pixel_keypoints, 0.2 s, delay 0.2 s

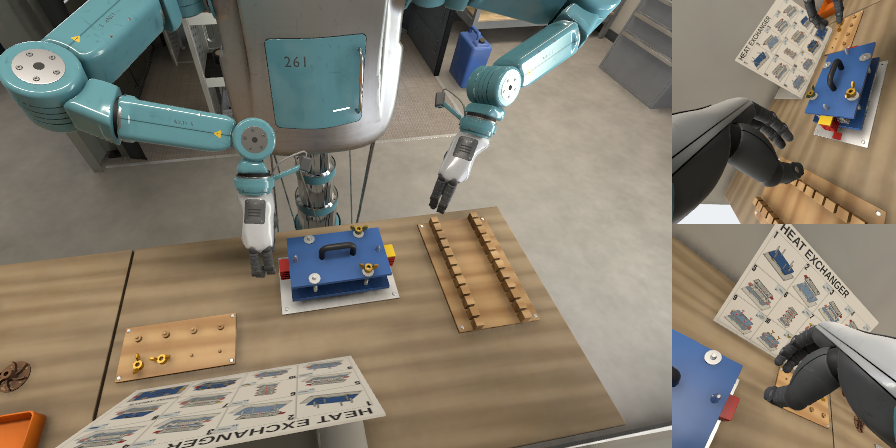R -127 64 652, -2 61 79, -4 79 -61, 32, tips 15 23 125, 24 70 125, 6 70 125. L 216 -55 708, -2 62 78, 43 -70 57, 32, tips 15 -23 124, 24 -70 125, 7 -70 125. Base. Camera 733, 2 -62 -79

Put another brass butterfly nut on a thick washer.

R360560491380589494378631490t500500500i500500500m500500500 L621390500607448498600469503t500500500i500501500m500500500 B500500500
